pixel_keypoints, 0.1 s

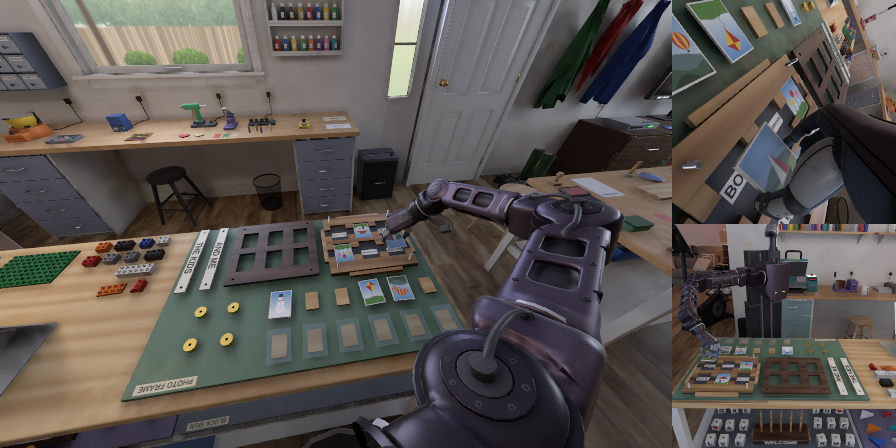R 182 44 700, 3 54 84, -99 16 -6, 35, tips 13 7 104, 13 72 105, 5 36 57, -8 35 52, -18 34 47. Base. Camera 567, 0 -76 -65

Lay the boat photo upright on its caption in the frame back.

R567487519565516516552520518t500505500i500495500m500500500r500500500l500500500 B500500500
